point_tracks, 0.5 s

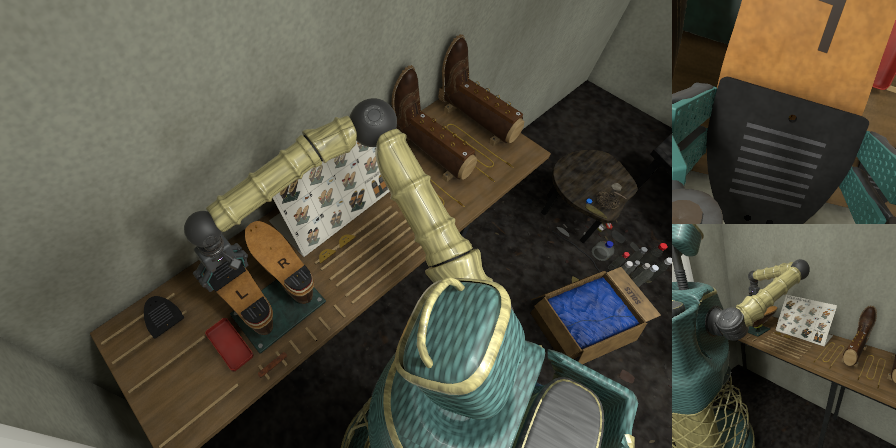R -315 135 1271, 1 54 84, -76 55 -34, 103. Base. Camera 1299, -3 -54 -84
0: (213.2, 250.4, 1.170)
1: (241.6, 258.4, 1.292)
2: (204.6, 284.1, 1.250)
base: (0.000, 0.000, 0.000)

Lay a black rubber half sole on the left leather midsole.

0: (211.3, 246.5, 1.166)
1: (239.8, 257.7, 1.284)
2: (205.1, 281.4, 1.244)
